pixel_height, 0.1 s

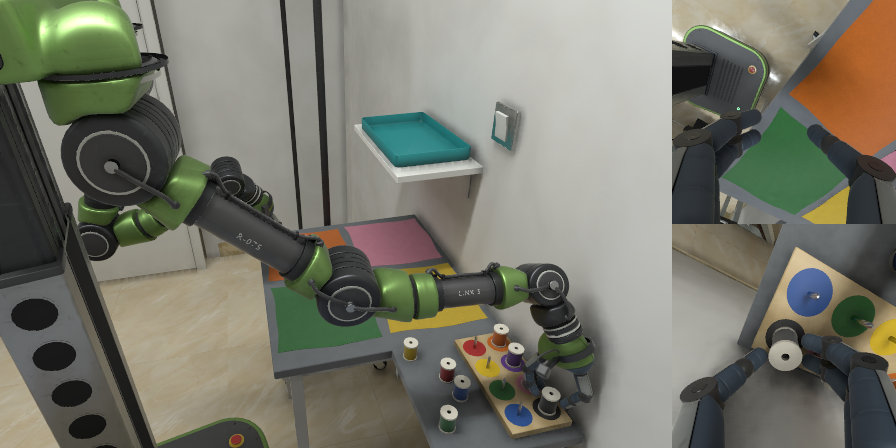R 389 716 581, 0 100 1, -69 0 72, 36, tips 0 -27 145, 12 26 147, -12 26 147. L -218 645 1022, 0 100 0, 71 0 70, 46, tips 0 32 146, 12 -31 147, -12 -31 147. Base. Camera 777, -2 50 87, 100 3 0

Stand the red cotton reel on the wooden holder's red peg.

R552392064500500500502t500498500i500502500m500502500 L262245132500500500501t500500500i500499500m500499500 B500500500
